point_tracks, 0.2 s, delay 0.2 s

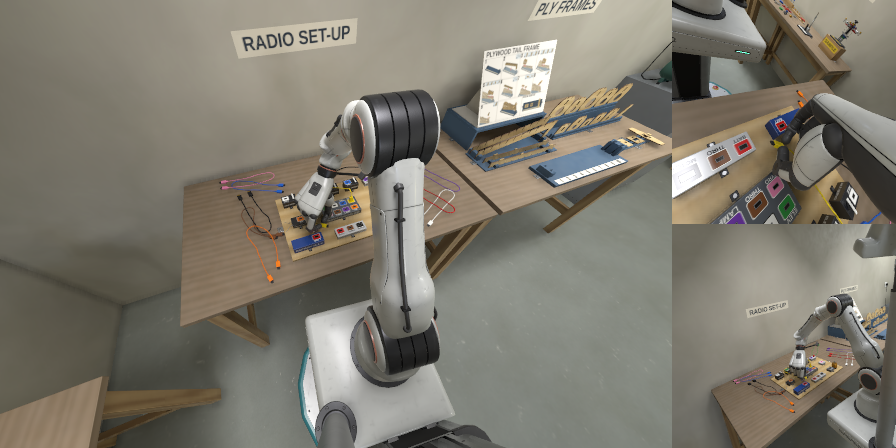R -56 5 829, 3 60 80, -61 65 -46, 0, tips 25 53 153, 26 80 157, 9 64 89, -14 61 80, -31 60 72. Base. Camera 714, 0 -58 -81
0: (316.8, 202.5, 0.733)
1: (321.6, 222.6, 0.834)
2: (318.1, 226.1, 0.824)
3: (0.025, 0.053, 0.153)
4: (0.026, 0.080, 0.157)
5: (0.009, 0.064, 0.089)
6: (-0.014, 0.061, 0.080)
7: (-0.031, 0.060, 0.072)
base: (0.000, 0.000, 0.000)

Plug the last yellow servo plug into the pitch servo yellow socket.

0: (317.4, 206.3, 0.748)
1: (322.0, 225.5, 0.849)
2: (318.6, 229.0, 0.840)
3: (0.024, 0.055, 0.153)
4: (0.026, 0.075, 0.153)
5: (0.009, 0.064, 0.090)
6: (-0.015, 0.061, 0.080)
7: (-0.031, 0.059, 0.073)
